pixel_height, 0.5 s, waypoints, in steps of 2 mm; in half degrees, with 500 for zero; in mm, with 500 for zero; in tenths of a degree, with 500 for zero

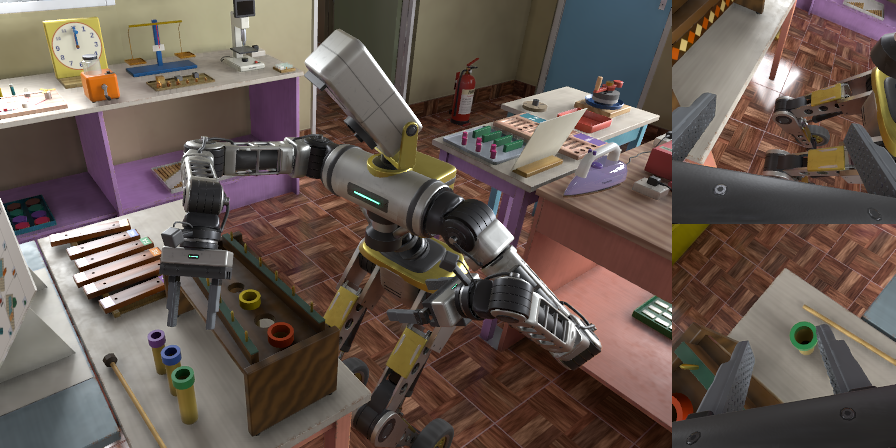R -220 624 670, -4 77 -63, -100 0 7, 54. L 170 651 775, -61 53 60, 69 -3 73, 110. Base. Camera 1599, 2 53 85, 100 -4 0

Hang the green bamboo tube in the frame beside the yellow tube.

R179356460500483500500 B500500500
